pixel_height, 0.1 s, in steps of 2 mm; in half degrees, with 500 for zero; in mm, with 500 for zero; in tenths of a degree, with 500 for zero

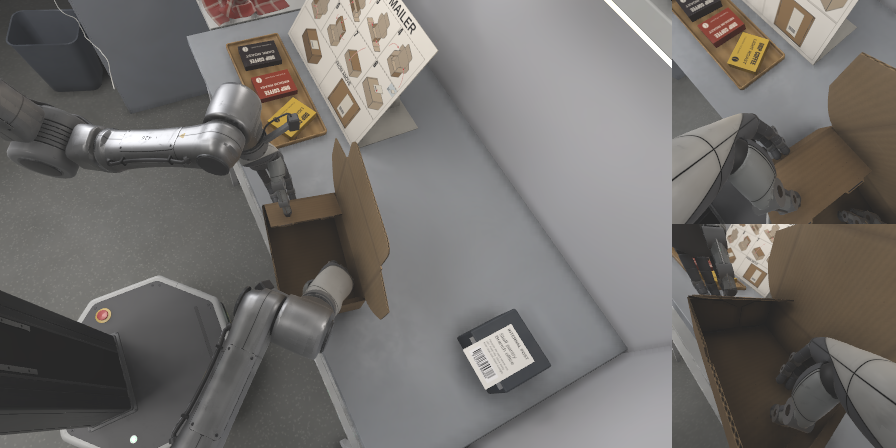R 41 801 225, -16 98 13, 67 1 74, 30, tips 15 28 134, 25 74 135, 6 74 135, -12 73 131. L -25 734 382, 37 68 -63, 4 -69 -72, 54, tips 13 -15 135, 25 -84 136, 7 -86 135, -11 -84 131. Base. Camera 1622, 9 90 42, 100 -10 0

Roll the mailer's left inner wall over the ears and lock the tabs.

R312290402497500505499t500500500i500499500m499499504r500500500 L290207437502498500486t500498500i500501500m500504500r500500500 B500500500
